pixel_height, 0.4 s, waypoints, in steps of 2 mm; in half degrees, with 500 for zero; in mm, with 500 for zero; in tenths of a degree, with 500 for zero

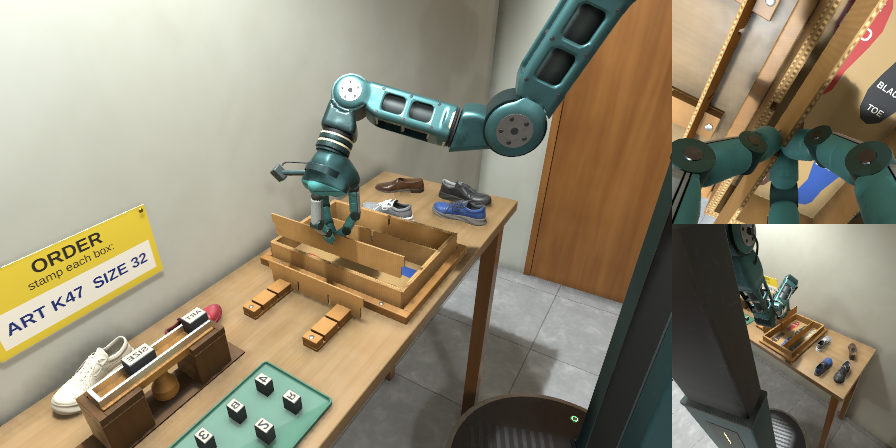R -28 423 712, -1 100 -1, 60 1 80, 0, tips 0 -11 152, 6 4 151, -6 4 152. Base. Camera 1356, -3 49 87, 100 6 0

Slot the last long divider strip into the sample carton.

R353220464499499500501t500514493i487492492m515492490 B500500500
